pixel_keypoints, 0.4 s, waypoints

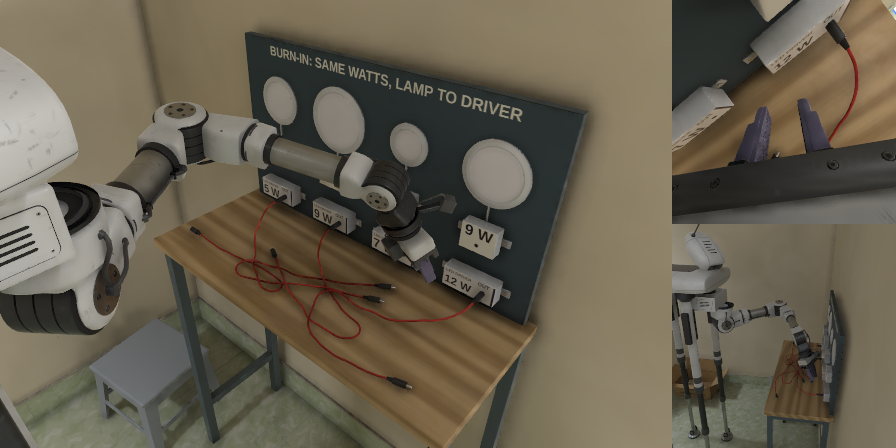R 165 86 939, 39 66 64, 39 51 -77, 30. Base. Camera 680, 0 -83 -55

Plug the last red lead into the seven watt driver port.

R516473576541534548540557547 B500500500
